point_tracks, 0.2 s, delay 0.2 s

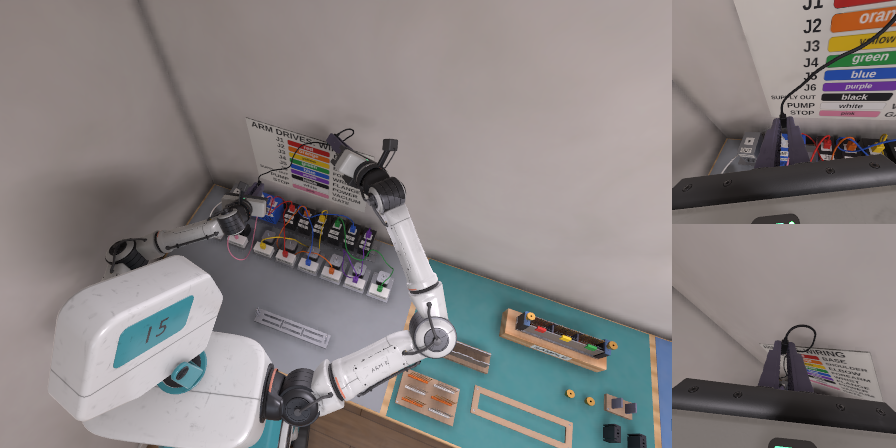R -3 -209 943, -42 -58 70, 74 24 63, 11. L -260 -123 1252, 10 -46 88, 99 14 -4, 11. Base. Camera 1274, 3 -51 -86
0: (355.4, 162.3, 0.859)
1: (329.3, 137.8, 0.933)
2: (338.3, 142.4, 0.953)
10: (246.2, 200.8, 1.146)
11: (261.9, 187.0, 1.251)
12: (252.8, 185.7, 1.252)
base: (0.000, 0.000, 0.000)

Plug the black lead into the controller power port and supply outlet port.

0: (351.3, 178.0, 0.957)
1: (331.9, 159.6, 1.047)
2: (338.5, 159.4, 1.054)
10: (241.6, 198.2, 1.208)
11: (253.2, 183.9, 1.313)
12: (247.5, 183.6, 1.313)
